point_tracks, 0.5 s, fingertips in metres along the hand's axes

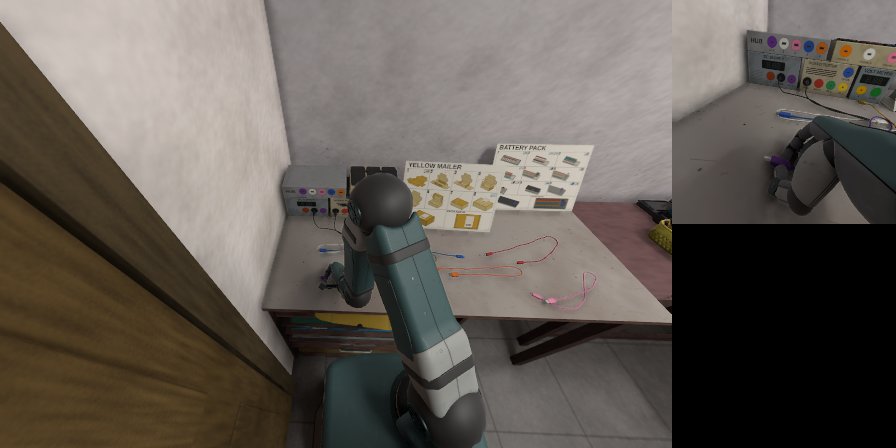R -43 207 842, -55 48 69, 19 -72 66, 1, tips 18 34 106, 19 56 108, 7 44 66. Base. Camera 757, 0 -68 -74
0: (341.7, 266.9, 0.760)
1: (323.0, 280.5, 0.835)
2: (324.3, 275.5, 0.849)
3 thumb: (0.018, 0.034, 0.106)
4 index: (0.019, 0.056, 0.108)
5 middle: (0.007, 0.044, 0.066)
base: (0.000, 0.000, 0.000)

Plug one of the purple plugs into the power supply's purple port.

0: (342.4, 257.4, 0.748)
1: (322.1, 271.6, 0.821)
2: (323.8, 267.2, 0.835)
3 thumb: (0.020, 0.052, 0.096)
4 index: (0.023, 0.037, 0.095)
5 middle: (0.007, 0.045, 0.064)
